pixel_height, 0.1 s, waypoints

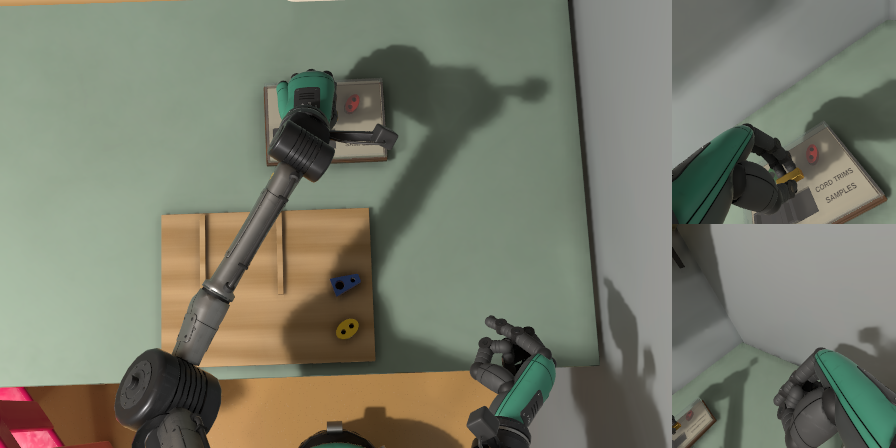R 190 1151 102, -35 59 73, 90 0 43, 0, tips 21 44 80, 17 48 124, 6 44 74, -10 40 66, -22 39 60. L -14 1295 415, 8 100 2, 4 1 -100, 7, tips 16 -36 124, 24 -58 125, 7 -58 125, -10 -43 56, -22 -42 51. Base. Camera 1352, 0 98 19, 100 0 0

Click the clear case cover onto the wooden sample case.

R491326201t500500500i500500500m500500500r500500500l501500501 L324113057501500501493t501482493i498508497m499509495r500500500l501502501
